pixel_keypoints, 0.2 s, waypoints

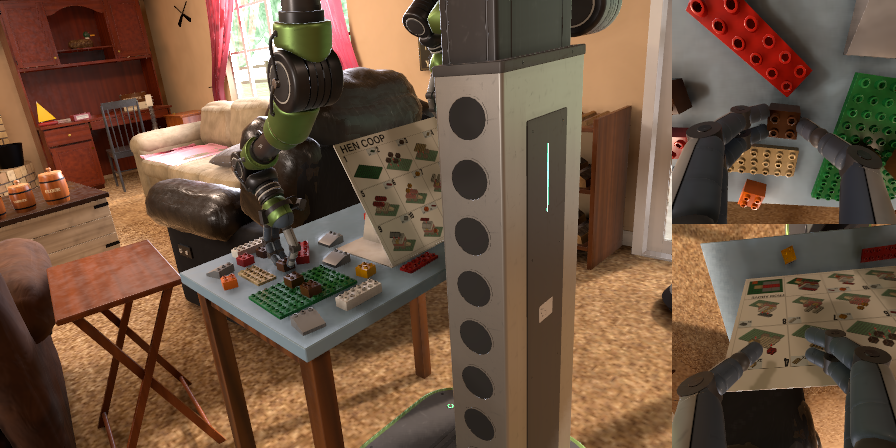R 279 -284 1221, 13 94 32, -75 31 -59, 43, tips 0 -31 145, 12 29 147, -12 29 147. L -118 83 1141, 13 93 33, 64 18 -75, 25, tips 0 20 144, 12 -22 146, -12 -22 146. Base. Camera 462, -13 -94 -33

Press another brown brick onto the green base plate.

R608253500619325502602332498t500500500i500500500m500500500 L439475498452550503444545494t500472486i500526489m500526490 B500500500
